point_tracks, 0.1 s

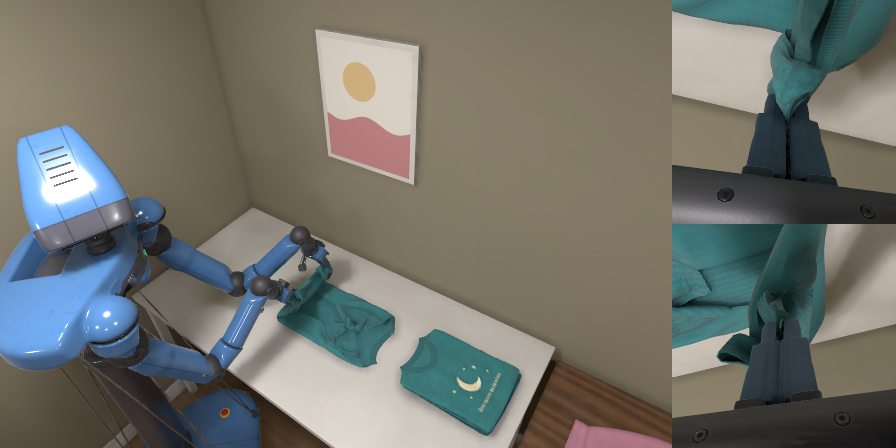R -174 271 1743, 33 28 90, -81 -40 42, 4. L -45 159 1863, 39 52 76, -77 -27 58, 7. Base. Camera 2286, -8 -77 -64
0: (274.7, 290.0, 1.635)
1: (291.4, 296.3, 1.738)
2: (286.5, 293.3, 1.748)
10: (311.2, 248.2, 1.772)
11: (321.3, 261.4, 1.871)
12: (326.4, 263.5, 1.855)
base: (0.000, 0.000, 0.000)

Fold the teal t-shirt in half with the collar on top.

0: (274.5, 289.9, 1.634)
1: (290.9, 296.0, 1.738)
2: (286.5, 293.4, 1.747)
10: (311.0, 248.2, 1.772)
11: (321.4, 261.3, 1.870)
12: (326.0, 263.3, 1.856)
base: (0.032, -0.030, 0.002)
